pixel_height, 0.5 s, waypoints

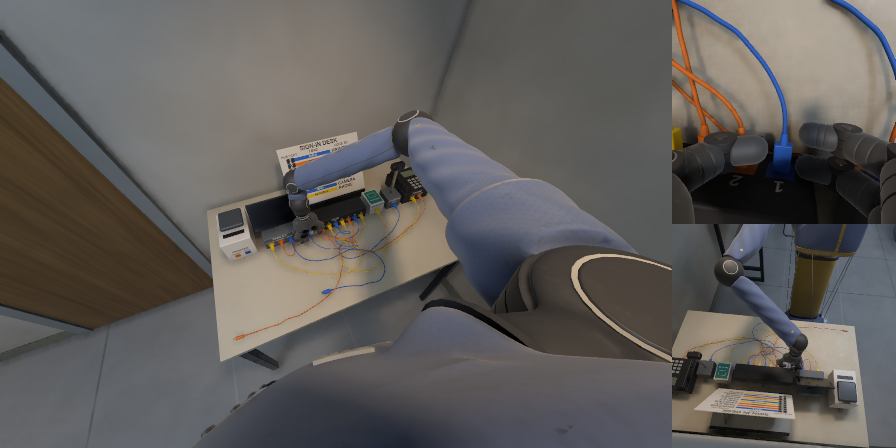R -126 910 624, 7 99 8, -91 10 -40, 24, tips 0 -25 158, 15 21 160, -15 21 160. Base. Camera 937, 0 79 61, 100 0 0

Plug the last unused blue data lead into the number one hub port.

R309235032500500500499t500501502i500500500m500501500 B500500500
